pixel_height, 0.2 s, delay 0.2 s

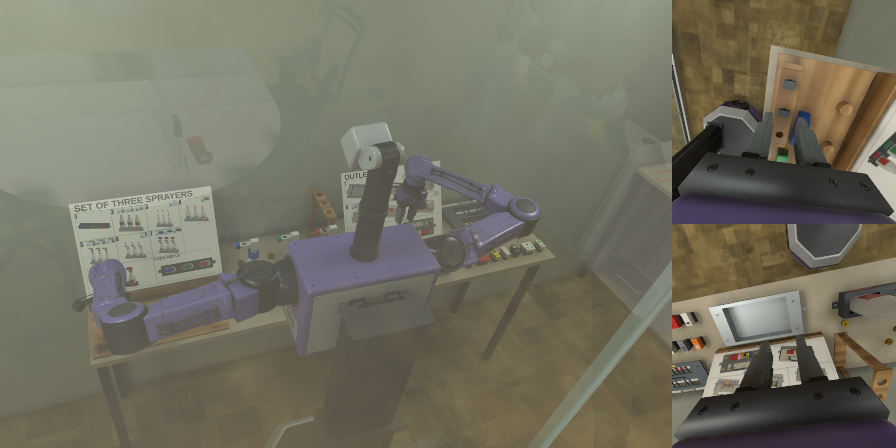R 365 1086 1323, 0 100 1, -93 0 -37, 34. L -474 1267 937, 0 100 0, -36 0 93, 32. Base. Camera 1361, 8 65 76, 99 -12 0

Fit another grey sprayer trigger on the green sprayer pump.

R404217274 L120326083500500500500 B500500500
